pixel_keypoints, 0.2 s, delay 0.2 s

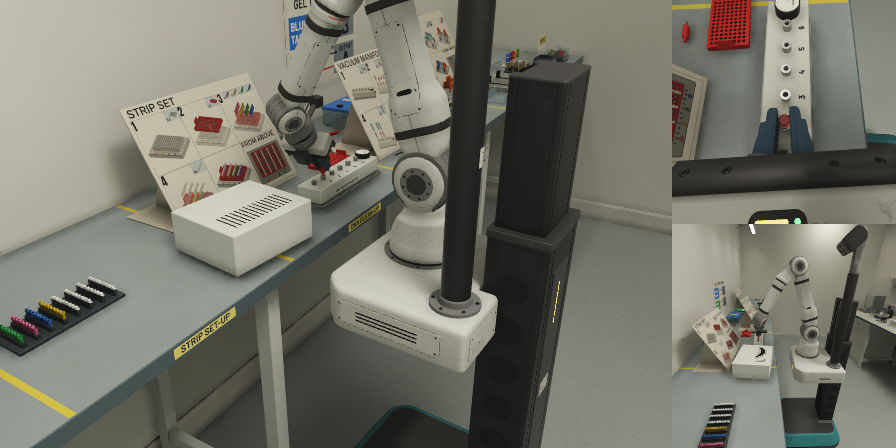R -32 -143 1499, 33 40 86, 88 19 -43, 11. Base. Camera 1463, -2 -90 -43

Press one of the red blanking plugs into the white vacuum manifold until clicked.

R467375502482413500489414503 B500500500
